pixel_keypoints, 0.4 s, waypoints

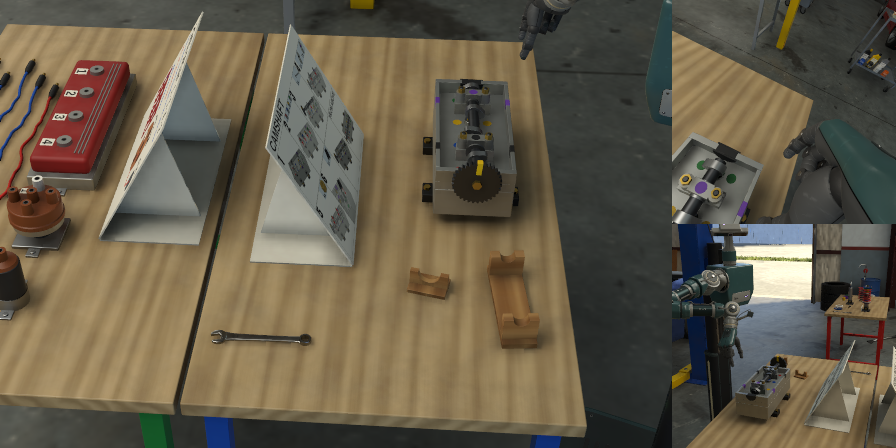R 370 -357 2069, -26 78 58, 9 -57 81, 47, tips 16 4 125, 15 89 126, 7 44 75, -10 40 66, -21 39 59. Base. Camera 1308, 0 -77 -64

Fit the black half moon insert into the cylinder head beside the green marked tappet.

done
